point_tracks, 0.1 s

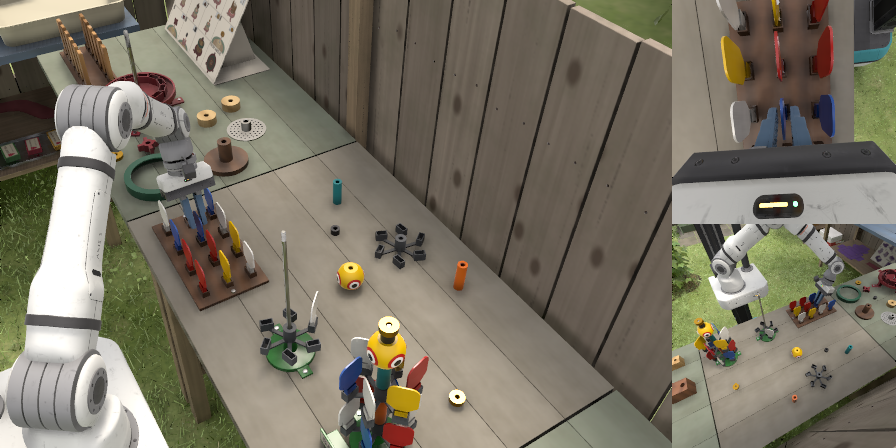R -308 -7 1487, 17 89 43, -85 35 -38, 15. Base. Camera 1939, 1 -73 -68
0: (182.0, 169.9, 1.436)
1: (203.9, 216.9, 1.494)
2: (189.0, 222.4, 1.480)
base: (0.000, 0.000, 0.000)

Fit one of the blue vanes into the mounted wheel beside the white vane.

0: (182.0, 169.9, 1.436)
1: (200.7, 218.0, 1.491)
2: (192.2, 221.2, 1.483)
